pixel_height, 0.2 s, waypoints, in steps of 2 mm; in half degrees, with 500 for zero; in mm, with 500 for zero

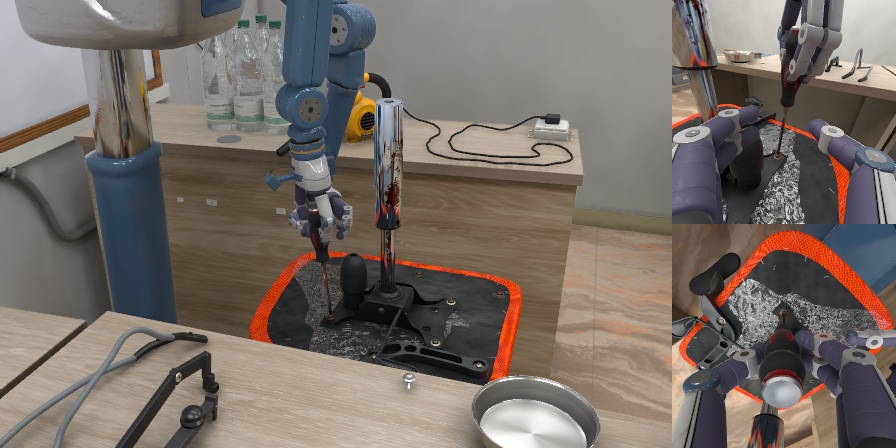R -39 532 1114, 9 100 2, -43 2 90, 25, tips 0 -24 145, 12 18 146, -12 18 146. L -35 572 1206, 7 13 -99, -100 0 -8, 50, tips 0 34 145, 12 -33 147, -12 -33 147. Camera 1364, -1 42 91, 100 2 0

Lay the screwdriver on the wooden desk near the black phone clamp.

R317230416506557501485t500525490i500482492m500481492 L322229396500500500501t500500500i500500500m500500500
